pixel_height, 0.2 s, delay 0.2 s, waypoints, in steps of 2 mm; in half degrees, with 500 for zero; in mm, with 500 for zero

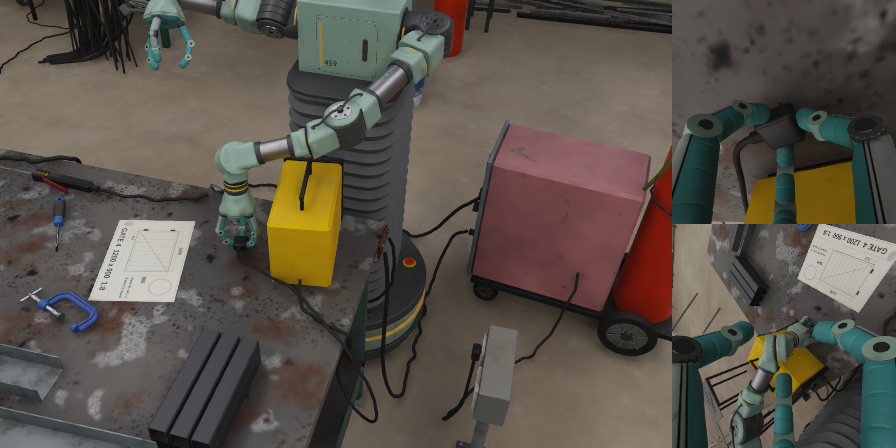R -400 790 1484, 3 73 -68, 19 67 72, 62, tips 0 -39 147, 34 19 146, -34 19 147. L -239 1212 1317, 0 99 -14, 8 14 99, 31, tips 0 20 144, 22 -10 145, -23 -11 145. Camera 2003, 0 66 75, 100 -1 0

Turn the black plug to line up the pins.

R164060607501501500501t500501500i500500500m500500500 L239231410500500500485t500477487i463516474m538519473
